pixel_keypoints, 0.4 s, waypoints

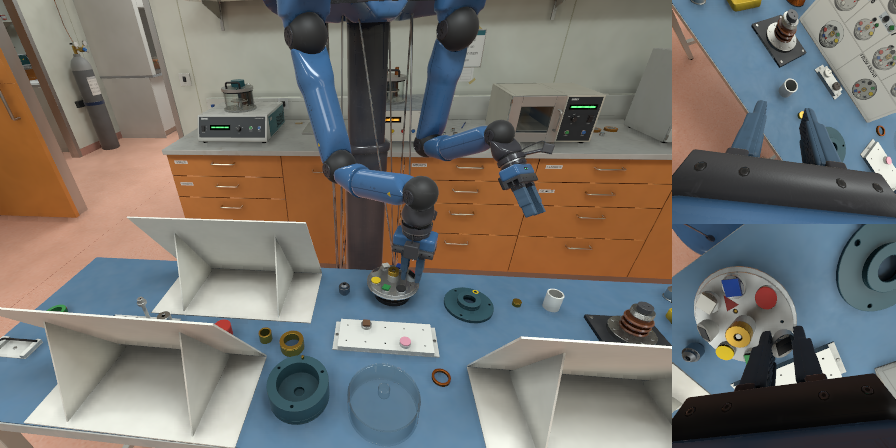R 188 126 859, 3 86 51, 91 19 -36, 23. L 509 -35 888, 31 93 -20, -77 12 -62, 40. Base. Camera 647, -3 -86 -51

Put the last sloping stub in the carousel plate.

R578518519570576513578579522 L676416500 B500500500
